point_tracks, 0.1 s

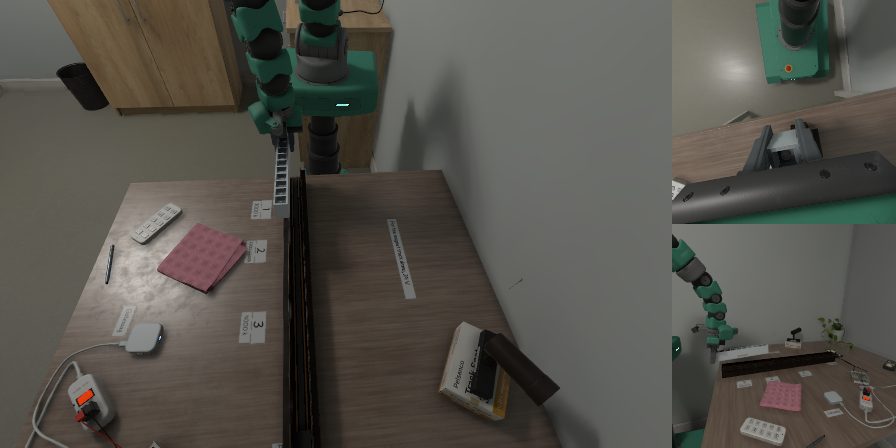R -145 -217 863, -4 49 87, 100 -5 7, 31. Camera 1417, 3 -61 -79
0: (278.0, 111.4, 0.758)
1: (274.3, 146.1, 0.861)
2: (292.4, 145.5, 0.865)

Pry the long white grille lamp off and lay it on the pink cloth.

0: (261.2, 123.2, 0.740)
1: (264.6, 156.4, 0.844)
2: (272.1, 156.2, 0.846)
